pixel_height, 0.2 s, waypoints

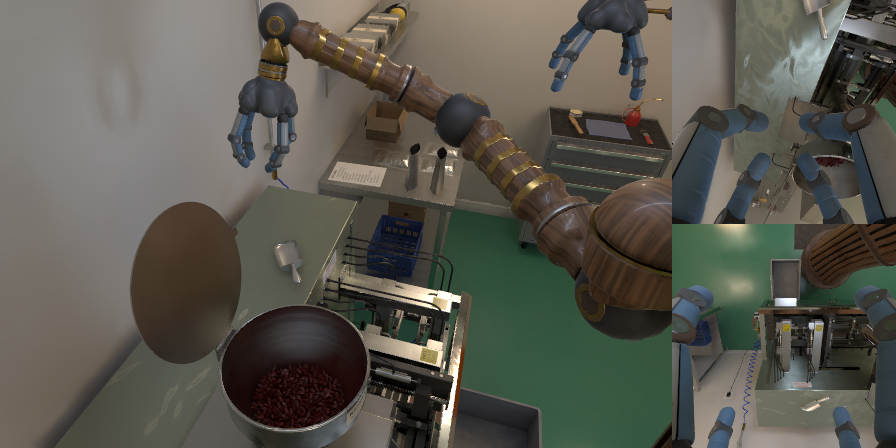R 583 378 1048, 0 100 0, -89 0 -45, 195, tips 0 -110 179, 109 0 179, 0 109 179, -109 0 179. L -170 519 920, -20 96 -20, 73 28 63, 54, tips 0 37 179, 37 0 179, 0 -37 179, -37 0 179. Camera 979, 0 61 79, 100 0 0

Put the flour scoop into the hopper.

R591075601 L266172413503493497501i500500500m500500500r500500500
